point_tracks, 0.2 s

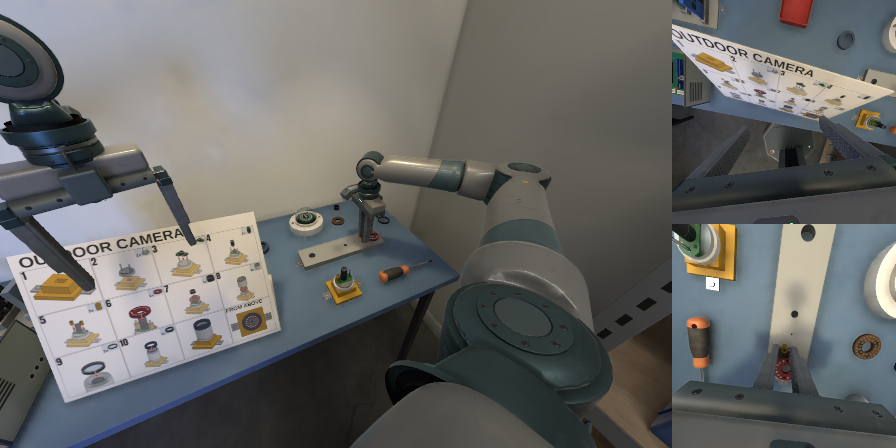R 100 44 789, 0 80 60, -41 -55 73, 21. L -314 53 364, 0 80 60, 72 -42 56, 128. Base. Camera 550, 0 -80 -60
0: (366.1, 206.7, 0.717)
1: (366.3, 238.9, 0.774)
2: (360.4, 232.1, 0.804)
10: (94.6, 189.7, 0.292)
11: (190.9, 235.1, 0.405)
12: (80.3, 281.1, 0.323)
base: (0.000, 0.000, 0.000)

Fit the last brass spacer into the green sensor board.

0: (366.0, 207.6, 0.718)
1: (366.2, 239.7, 0.775)
2: (360.3, 232.8, 0.805)
10: (94.5, 189.7, 0.292)
11: (191.0, 235.1, 0.405)
12: (80.3, 281.1, 0.322)
